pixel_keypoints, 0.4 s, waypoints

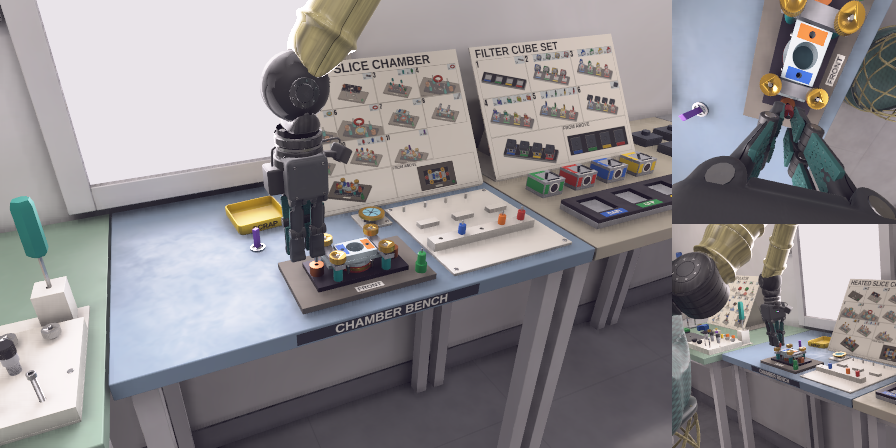R -46 30 717, 2 88 48, 37 44 -82, 12. Base. Camera 440, -2 -88 -48

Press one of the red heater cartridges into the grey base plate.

R464427508467533501470543514 B500500500
